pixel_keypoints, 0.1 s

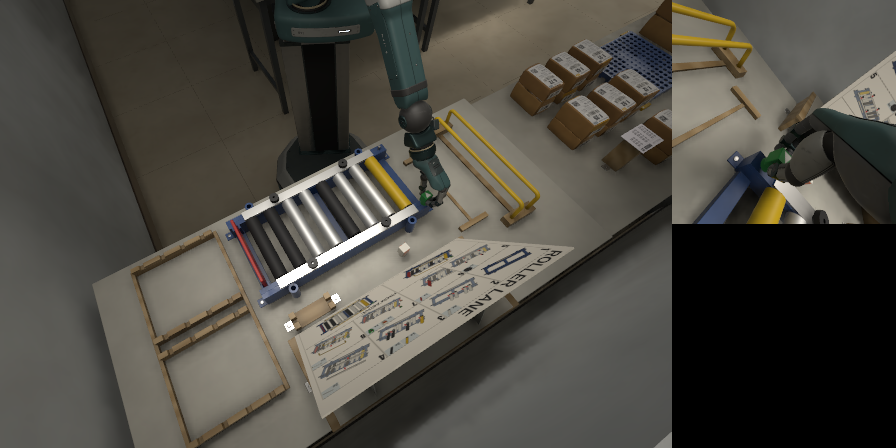R 256 -78 921, -5 49 87, 59 71 -37, 17, tips 14 30 125, 21 62 125, 4 62 126. Base. Camera 902, -3 -44 -90

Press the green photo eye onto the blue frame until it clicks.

R604416500587453497593462503t500515496i500492498m500493498 B500500500
